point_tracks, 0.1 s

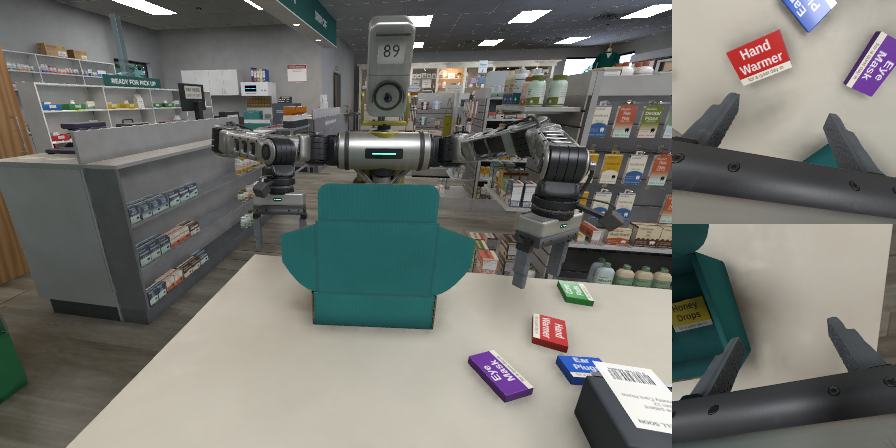R -127 48 768, 0 99 17, -100 -1 5, 89. L 380 96 628, 0 94 35, -89 16 -42, 91. Base. Camera 446, 0 -94 -35
0: (278.7, 191.6, 0.748)
1: (303.4, 244.0, 0.765)
2: (256.7, 243.2, 0.771)
10: (550.4, 213.4, 0.587)
11: (516.6, 280.4, 0.605)
12: (554.4, 267.4, 0.652)
base: (0.000, 0.000, 0.000)

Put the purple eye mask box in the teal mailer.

0: (278.7, 191.6, 0.748)
1: (303.4, 244.1, 0.765)
2: (256.7, 243.3, 0.771)
10: (550.4, 213.3, 0.587)
11: (516.6, 280.3, 0.605)
12: (554.4, 267.5, 0.652)
base: (0.012, 0.000, -0.019)
